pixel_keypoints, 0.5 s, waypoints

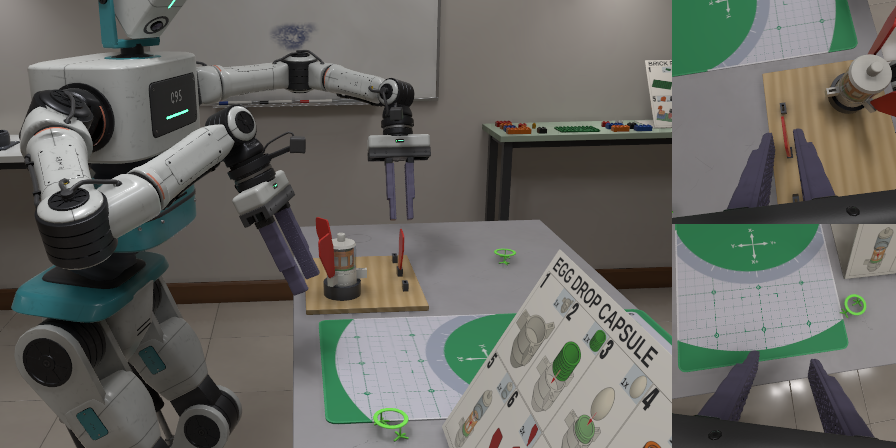R -50 85 1178, 43 89 17, -23 29 -93, 60. L 137 -20 1562, 3 99 -12, -100 3 -4, 24. Base. Camera 589, -1 -96 -29

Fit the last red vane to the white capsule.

L561431508 B500500500
